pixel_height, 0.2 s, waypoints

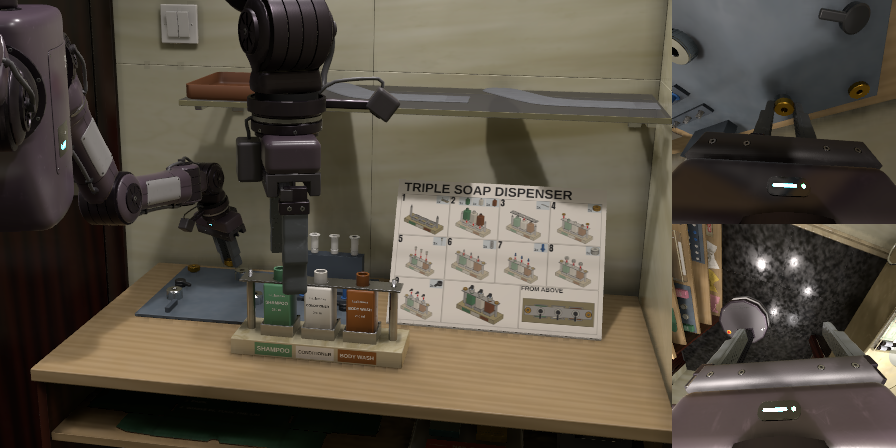R -43 274 835, 0 100 0, 15 0 -99, 110. L -229 659 2006, 22 94 25, -74 0 67, 27. Base. Camera 721, 0 28 96, 100 -1 0

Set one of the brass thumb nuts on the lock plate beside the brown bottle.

R287259447 L243258075499489501496 B500500500
